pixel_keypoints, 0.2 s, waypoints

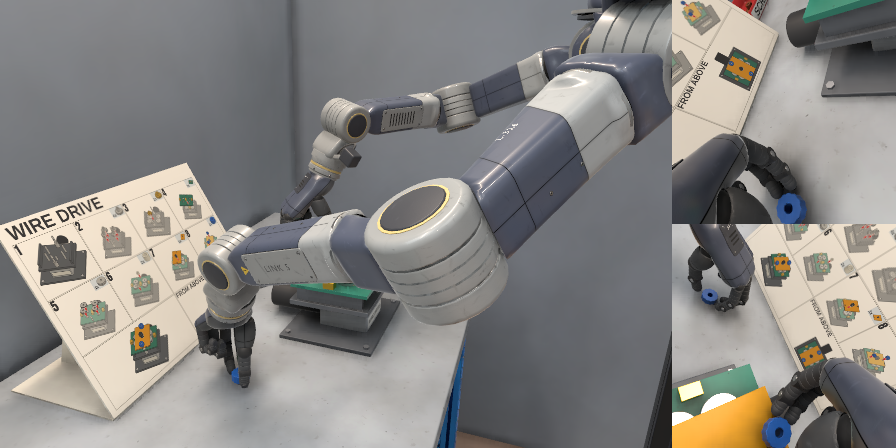R -41 44 935, 22 90 38, -94 30 -14, 28, tips 15 25 124, 24 68 125, 6 68 125, -10 39 64, -21 39 58. L -146 224 779, 5 98 21, 40 17 -90, 33, tips 15 -23 125, 24 -70 126, 6 -71 125, -10 -40 66, -22 -39 59. Base. Camera 486, 0 -94 -33

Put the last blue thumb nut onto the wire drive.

R464445489486525508466542490t500500500i500500500m500499500r500500501l500500501 L397606500408729497400705502t500500500i500500500m501500500r500500500l500500500 B500500500
